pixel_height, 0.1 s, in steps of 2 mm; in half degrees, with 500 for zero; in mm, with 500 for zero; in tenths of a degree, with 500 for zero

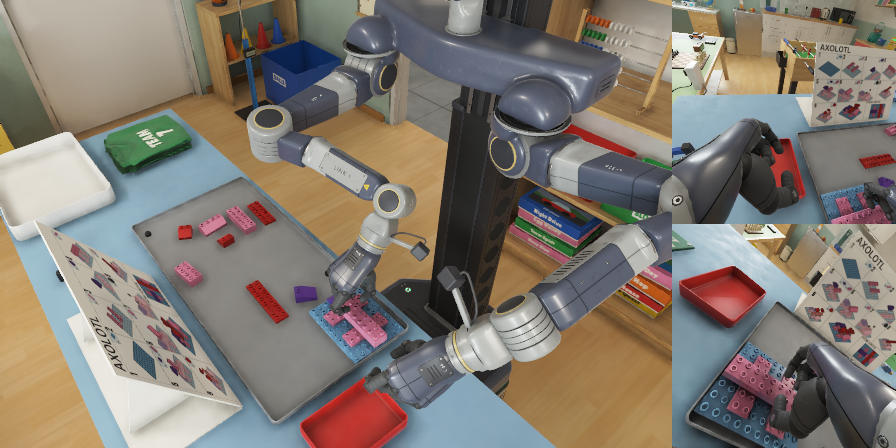R 4 817 659, 0 100 -1, -80 -1 -60, 14, tips 18 26 107, 18 68 108, 6 43 70, -10 41 61, -22 39 55. L 46 699 449, -40 73 56, 74 -10 66, 15, tips 17 -26 107, 17 -67 108, 6 -44 74, -10 -40 66, -22 -39 59. Base. Camera 1649, -3 67 74, 100 4 0

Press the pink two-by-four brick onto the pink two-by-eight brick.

R353300426500500500499t500500500i500500500m500501504r500500501l500500502 L382363475500500500501t500501500i500500500m500500499r500500500l500500500 B500500500
